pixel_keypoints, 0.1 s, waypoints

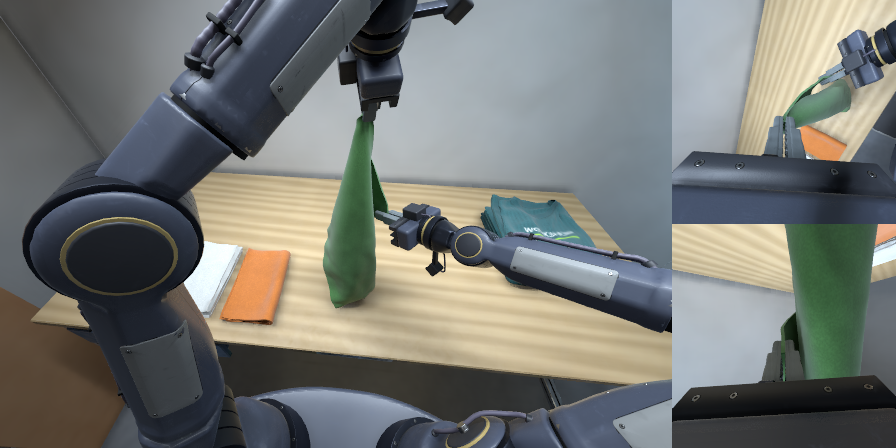R 110 -22 608, -60 -28 75, -77 45 -45, 3. L 53 -182 411, 6 24 97, 12 96 -25, 3. Base. Head 6 46. Camera 1515, 0 -70 -72

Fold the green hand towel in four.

R588508499547482497542487502 L540227499533337501531324498 B500500500 E498505
